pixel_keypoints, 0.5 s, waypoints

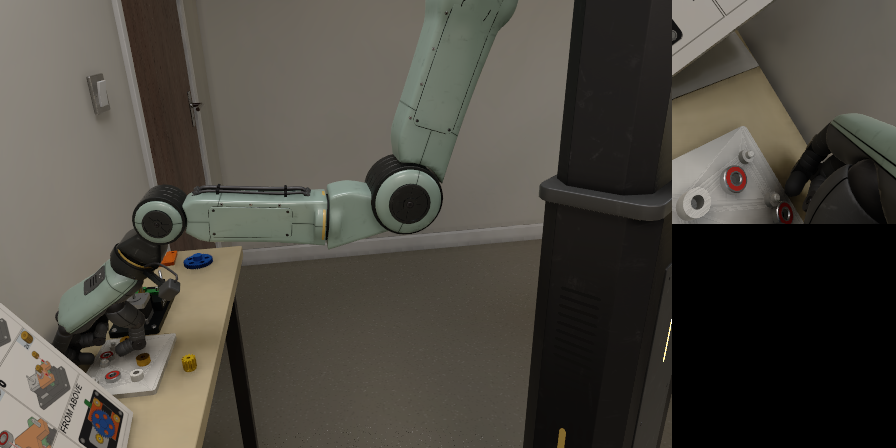R -358 208 801, -3 82 57, -93 19 -32, 16, tips 22 32 128, 23 81 130, 8 52 89, -13 48 80. Base. Camera 1313, -6 -93 -36

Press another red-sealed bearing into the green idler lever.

R253612501281694498262701502t500505500i501490500m500500500r500501499 B500500500
